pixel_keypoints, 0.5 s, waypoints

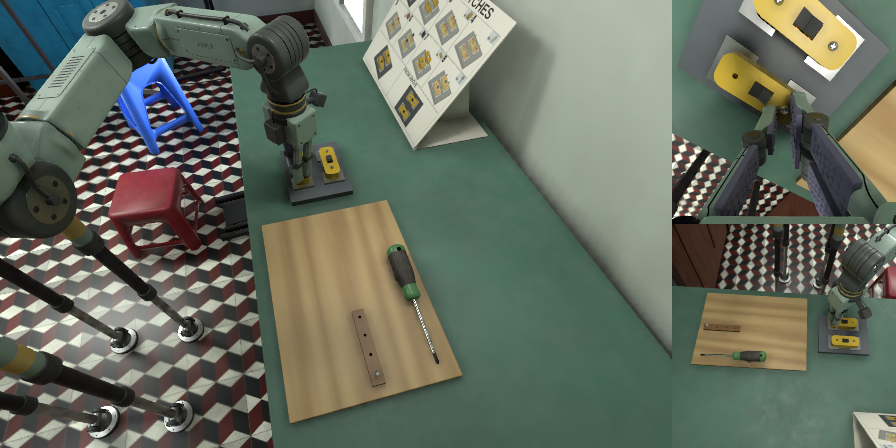R -77 -113 696, 3 58 81, 75 52 -40, 12. Camera 552, -2 -59 -81

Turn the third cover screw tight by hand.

R457345498460419486469416510
